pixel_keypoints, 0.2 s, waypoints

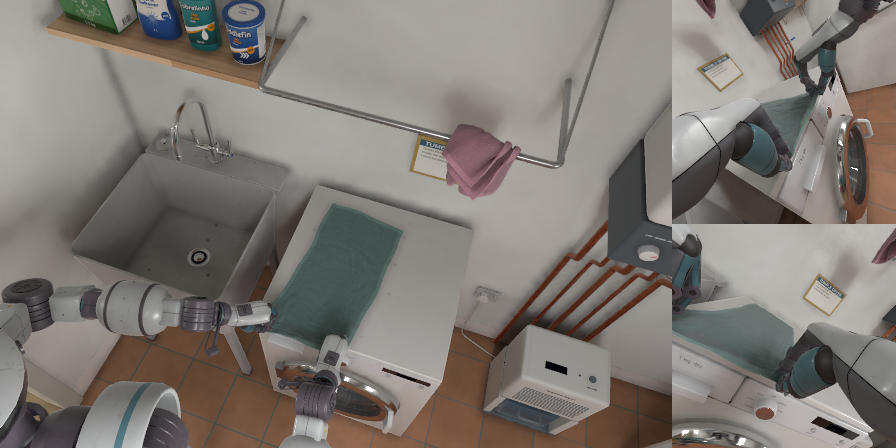R -4 371 1408, 9 23 97, 38 -91 18, 0, tips 21 48 154, 31 66 155, 5 65 154. L -206 307 1437, 20 47 86, -91 42 -2, 0, tips 19 -44 155, 26 -59 153, 6 -60 154. Camera 2265, 4 -56 -83

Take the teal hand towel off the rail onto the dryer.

R491696502494702500497692501t504531487i498480491m501491496 L415645500426664501432659501t505468488i503515493m501508495
